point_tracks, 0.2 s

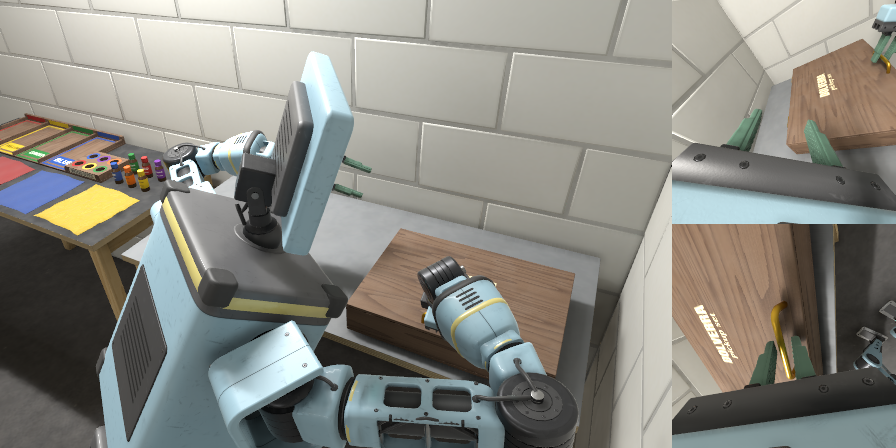R 240 212 1058, 22 52 82, -40 82 -41, 22. L 69 -110 1254, 94 34 1, -33 92 -19, 60. Base. Camera 891, -3 -83 -56
0: (442.8, 298.3, 0.959)
1: (447.6, 311.4, 1.067)
2: (441.8, 328.6, 1.049)
10: (318.0, 164.9, 1.252)
11: (356.3, 194.9, 1.246)
12: (366.4, 166.9, 1.262)
base: (0.000, 0.000, 0.000)

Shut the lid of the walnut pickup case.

0: (442.8, 297.7, 0.957)
1: (447.6, 310.9, 1.065)
2: (441.8, 328.1, 1.047)
10: (318.0, 164.8, 1.252)
11: (356.3, 194.9, 1.246)
12: (366.4, 166.9, 1.262)
